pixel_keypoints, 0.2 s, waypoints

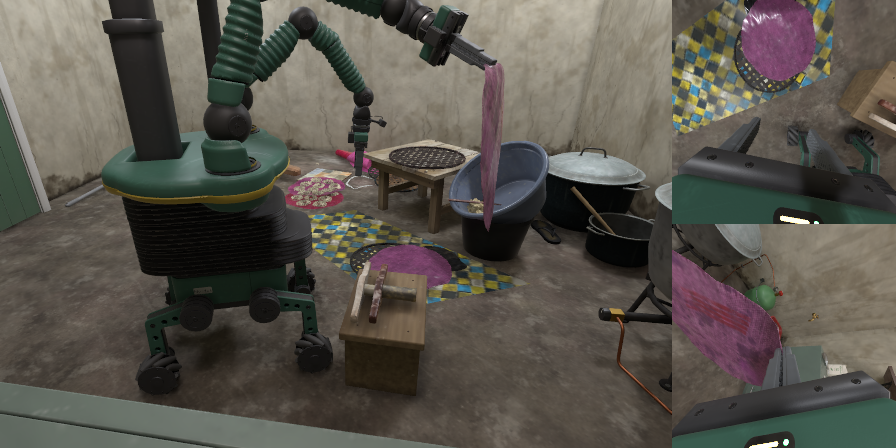R 309 -327 838, 66 64 -39, 29 -70 -65, 2. L 83 -208 1551, -5 90 43, 0 43 -90, 79. Base. Camera 972, -2 -90 -43

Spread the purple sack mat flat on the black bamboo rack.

R605219500647264498651254503 L523369500 B512563524
